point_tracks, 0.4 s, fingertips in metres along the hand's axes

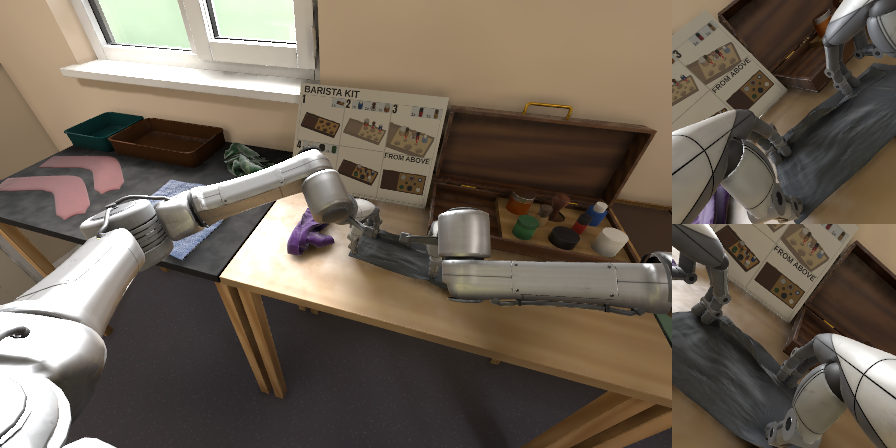R 223 83 701, 2 71 71, 31 -68 67, 53, tips 13 14 134, 26 83 135, 7 83 135, -11 43 71. L 68 41 748, 4 71 70, -57 59 -57, 52, tips 13 -15 134, 26 -85 135, 7 -82 136, -11 -43 71. Base. Head 17 41. Camera 547, 0 -75 -66
0: (443.9, 222.3, 0.616)
1: (429.9, 271.3, 0.677)
2: (433.0, 247.4, 0.726)
3 thumb: (0.013, 0.014, 0.134)
4 index: (0.026, 0.083, 0.135)
5 middle: (0.007, 0.083, 0.135)
6 ring: (-0.011, 0.043, 0.071)
10: (364.0, 203.0, 0.663)
11: (354.8, 249.1, 0.727)
12: (370.0, 231.0, 0.768)
13 thumb: (0.013, -0.015, 0.134)
14 index: (0.026, -0.085, 0.135)
15 middle: (0.007, -0.082, 0.136)
16 ring: (-0.011, -0.043, 0.071)
base: (0.000, 0.000, 0.000)
head: (0.299, 0.722)

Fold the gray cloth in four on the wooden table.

0: (444.0, 221.7, 0.621)
1: (429.8, 272.4, 0.678)
2: (433.4, 245.2, 0.734)
3 thumb: (0.011, 0.007, 0.134)
4 index: (0.026, 0.088, 0.135)
5 middle: (0.007, 0.087, 0.135)
10: (364.9, 202.5, 0.667)
11: (354.3, 250.0, 0.728)
12: (371.8, 229.1, 0.775)
13 thumb: (0.012, -0.008, 0.133)
14 index: (0.026, -0.088, 0.135)
15 middle: (0.007, -0.088, 0.136)
